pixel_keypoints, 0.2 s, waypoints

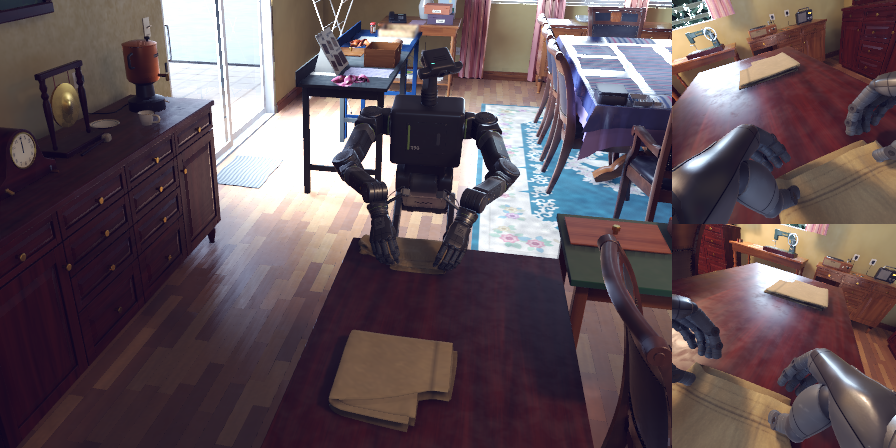R 193 104 2037, 39 87 30, -21 40 -89, 34, tips 15 23 124, 21 71 126, 4 71 125, -13 71 121, -28 74 110. L 324 116 2011, -40 79 46, 21 -40 89, 33, tips 15 -23 124, 21 -71 125, 4 -71 125, -12 -72 122, -27 -74 109. Base. Camera 1026, 0 -90 -44

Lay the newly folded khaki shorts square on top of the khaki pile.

R545498500560541500558553496t500495500i500504500m500504500r500504500l500504500 L619508500601547501600559496t500505500i500496500m500496500r500496500l500496500 B500500500
